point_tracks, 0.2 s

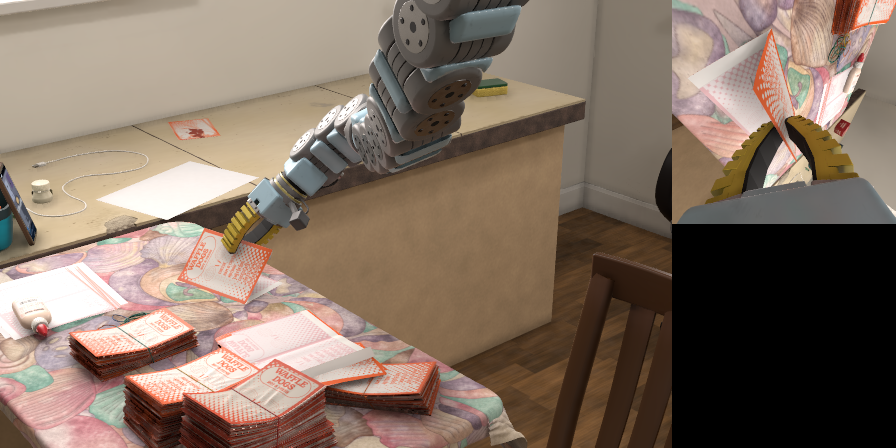R -180 44 1821, -68 71 17, -51 -30 -80, 8. Camera 796, -2 -92 -39
0: (278.1, 198.9, 1.801)
1: (236.6, 250.4, 1.833)
2: (227.0, 245.8, 1.810)

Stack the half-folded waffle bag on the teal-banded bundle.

0: (277.7, 198.7, 1.801)
1: (235.0, 249.6, 1.830)
2: (227.8, 246.1, 1.812)
